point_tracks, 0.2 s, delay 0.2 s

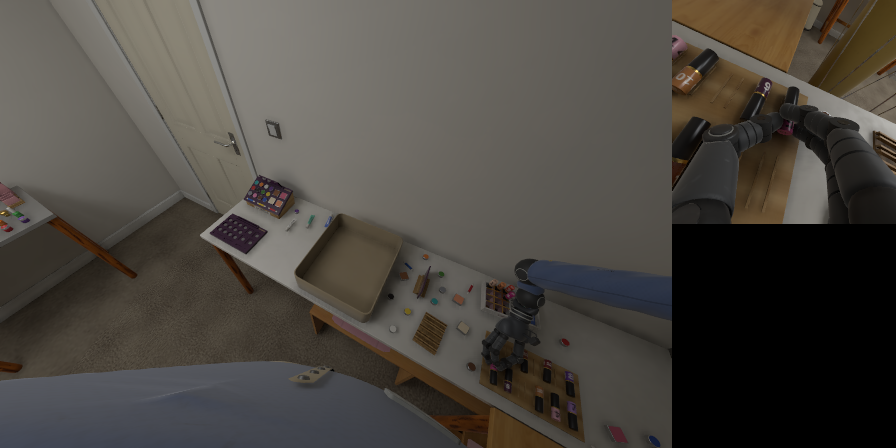R 577 498 797, -37 93 7, -93 -37 -2, 2, tips 0 -13 175, 15 4 173, -15 20 179. Base. Camera 968, -1 -65 -76
0: (511.4, 332.8, 0.789)
1: (499.9, 364.0, 0.797)
2: (494.2, 361.7, 0.797)
3: (0.000, -0.013, 0.175)
4: (0.015, 0.004, 0.173)
5: (-0.015, 0.020, 0.179)
base: (0.000, 0.000, 0.000)

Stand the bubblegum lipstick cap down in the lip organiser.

0: (518.0, 325.5, 0.759)
1: (506.0, 356.9, 0.775)
2: (500.3, 354.9, 0.776)
3: (0.000, -0.011, 0.174)
4: (0.015, 0.010, 0.176)
5: (-0.015, 0.007, 0.174)
